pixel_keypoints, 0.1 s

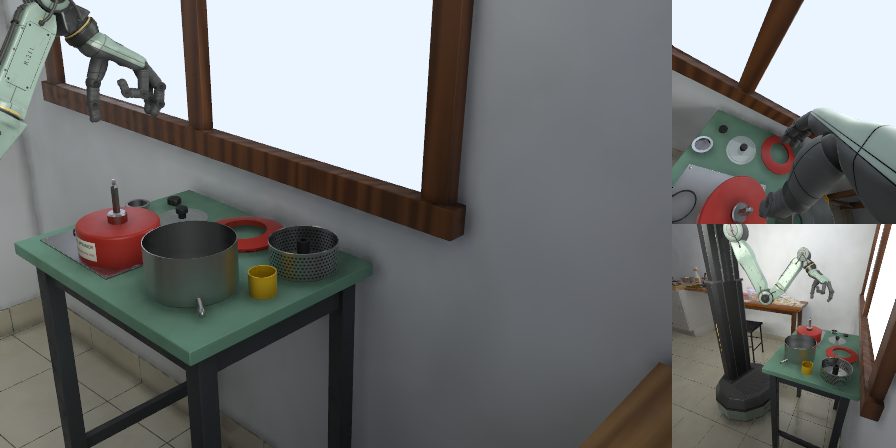R -424 -228 1477, -2 92 39, 84 -20 50, 94, tips 20 -1 149, 30 110 150, 8 114 150, -14 48 80. Base. Camera 665, 1 -92 -39

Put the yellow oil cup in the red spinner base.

R302263486282359489331349485t500507500i500497500m500492500r500500500 B500500500
